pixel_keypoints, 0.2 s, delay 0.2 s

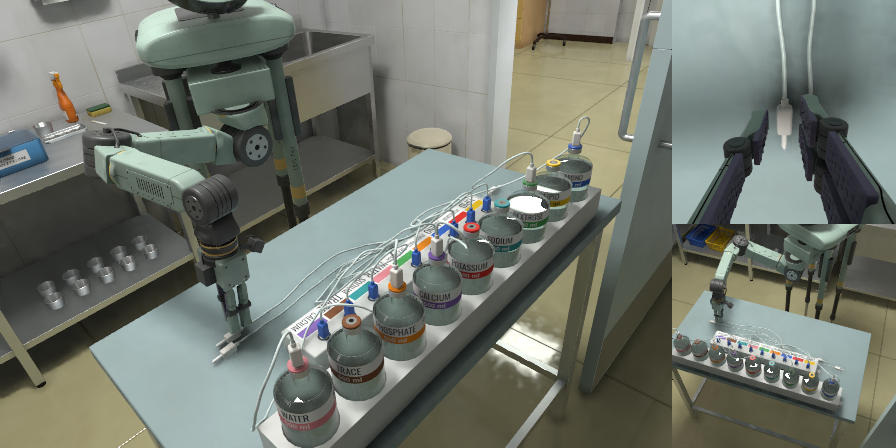R -193 174 931, 5 87 49, 69 32 -65, 26. Base. Camera 666, -12 -84 -53

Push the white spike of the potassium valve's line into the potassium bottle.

R389575514393643513406660513
